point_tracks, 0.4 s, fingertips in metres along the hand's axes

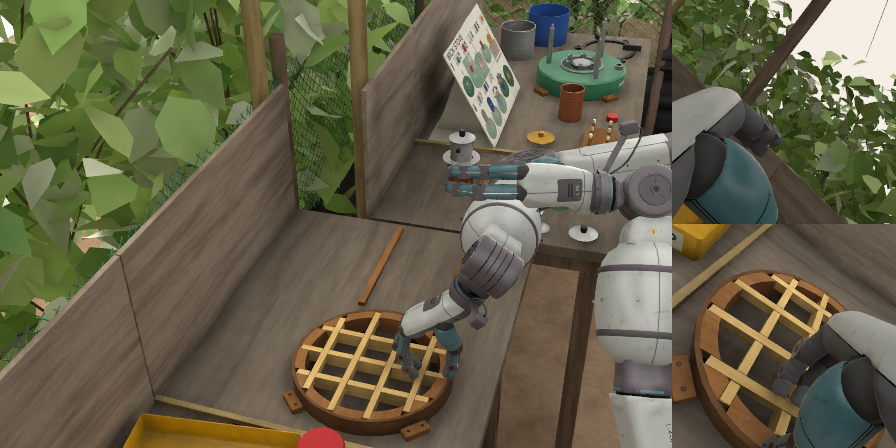R 175 262 1509, 15 84 52, -93 -6 37, 41, tips 22 29 154, 33 90 155, 9 90 154. L 232 -82 1312, -74 -16 66, 68 -17 72, 119, tips 21 13 152, 30 -130 154, 6 -130 154. Camera 1123, -5 -83 -55
0: (424.5, 314.9, 1.447)
1: (447.0, 368.6, 1.498)
2: (414.5, 364.5, 1.520)
3 thumb: (0.022, 0.029, 0.154)
4 index: (0.033, 0.090, 0.155)
5 middle: (0.009, 0.090, 0.154)
10: (549.8, 180.8, 1.233)
11: (504.3, 166.0, 1.361)
12: (456.2, 176.6, 1.262)
13 thumb: (0.021, 0.013, 0.152)
14 index: (0.030, -0.130, 0.154)
15 middle: (0.006, -0.130, 0.154)

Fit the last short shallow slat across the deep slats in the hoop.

0: (423.6, 289.6, 1.422)
1: (449.1, 345.3, 1.472)
2: (411.2, 341.0, 1.497)
3 thumb: (0.022, 0.023, 0.153)
4 index: (0.033, 0.095, 0.155)
5 middle: (0.009, 0.094, 0.154)
10: (549.8, 180.7, 1.233)
11: (504.3, 165.9, 1.361)
12: (456.2, 176.5, 1.262)
